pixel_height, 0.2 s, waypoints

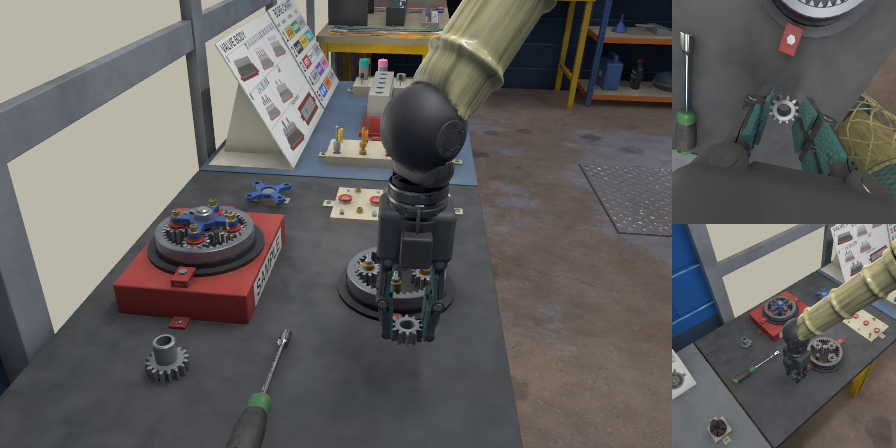R 85 427 568, -1 100 -1, 100 1 -8, 35. Base. Camera 509, 0 47 88, 100 0 0

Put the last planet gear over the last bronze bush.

R401275094501499500490 B500500500
